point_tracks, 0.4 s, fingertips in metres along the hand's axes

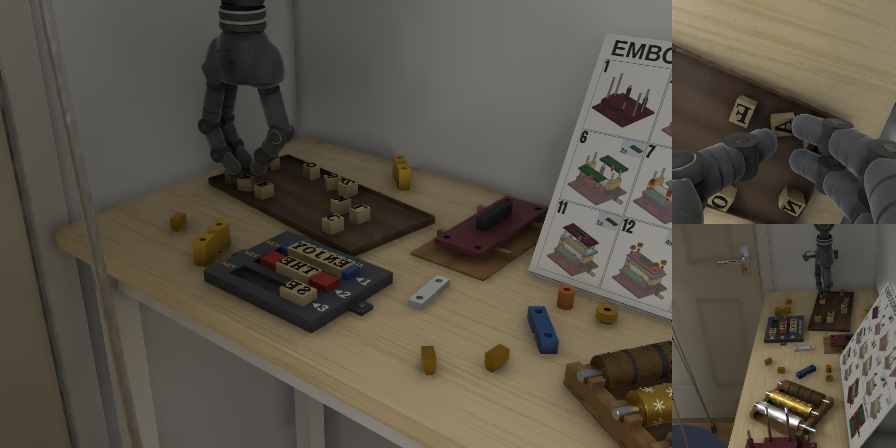R -120 -89 1074, -1 90 44, -87 -22 43, 10, tips 0 -17 177, 15 16 178, -15 16 178. Base. Camera 423, -2 -90 -43
0: (244.1, 72.4, 1.021)
1: (256.8, 160.4, 1.067)
2: (238.6, 156.3, 1.080)
3 thumb: (0.000, -0.017, 0.177)
4 index: (0.015, 0.016, 0.178)
5 middle: (-0.015, 0.016, 0.178)
base: (0.000, 0.000, 0.000)

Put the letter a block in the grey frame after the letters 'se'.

0: (244.2, 75.3, 1.022)
1: (253.8, 162.3, 1.071)
2: (241.8, 159.6, 1.079)
3 thumb: (0.000, -0.012, 0.177)
4 index: (0.015, 0.011, 0.178)
5 middle: (-0.015, 0.011, 0.178)
